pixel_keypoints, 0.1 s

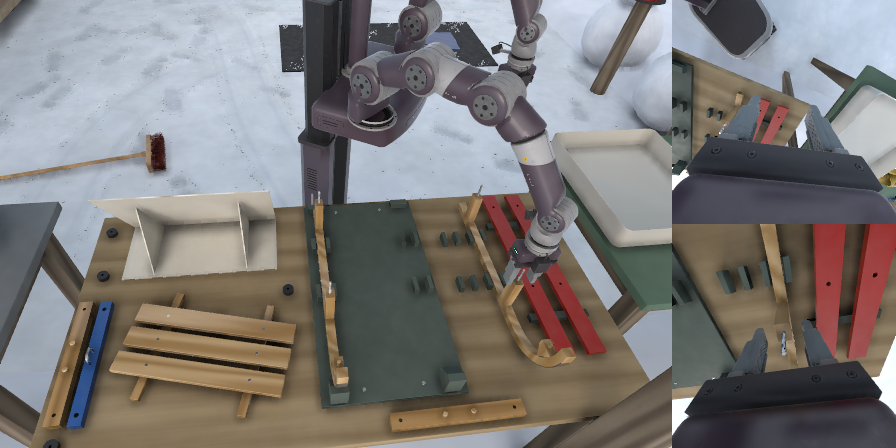R 454 131 1066, -3 67 74, 99 -7 10, 50. L 509 -363 1301, -2 67 74, 94 -24 24, 64. Base. Camera 994, 3 -67 -74

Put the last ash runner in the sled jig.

R697539514666586513692583513 B500500500
